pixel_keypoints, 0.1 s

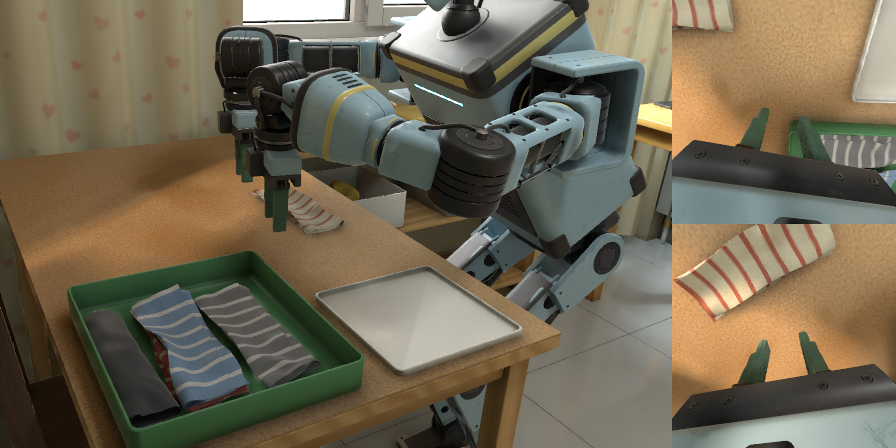R -171 -97 1245, -3 94 34, 32 33 -89, 42. L -96 -11 1060, -6 89 44, 32 44 -84, 42. Base. Camera 506, 5 -92 -40

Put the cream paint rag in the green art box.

R416321525413409523420421525 L456374534459489533447466531
